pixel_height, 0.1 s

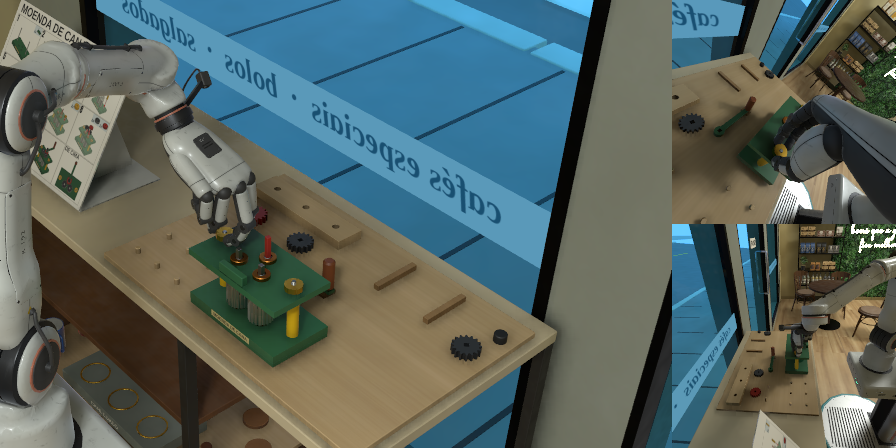R -138 1020 1451, 2 100 1, 81 -1 -59, 20, tips 20 44 177, 34 85 178, 8 86 178, -14 61 79, -31 59 72. Base. Camera 1176, 3 57 82, 100 -5 0

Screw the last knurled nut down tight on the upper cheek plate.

R224227155499547502485t500524493i498490496m500487494r499500500l501500500 B500500500
